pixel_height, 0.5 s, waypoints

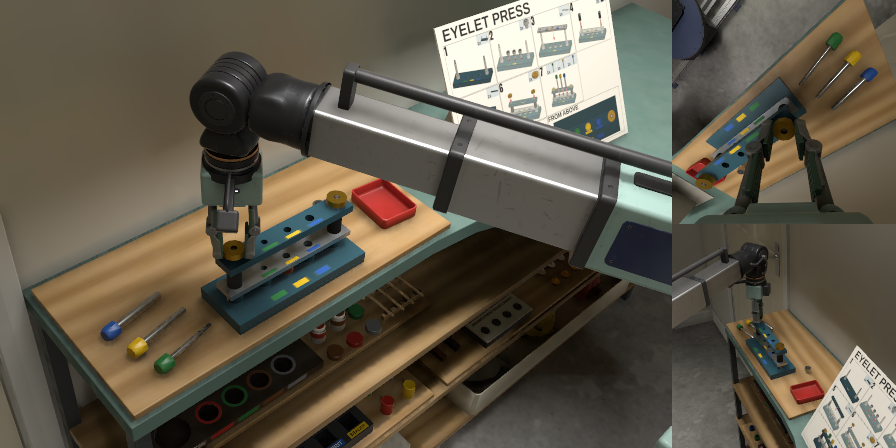R -84 705 753, 0 100 0, -100 0 -8, 27. Camera 842, 5 66 75, 100 -7 0

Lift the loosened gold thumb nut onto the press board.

R233241140499401500491
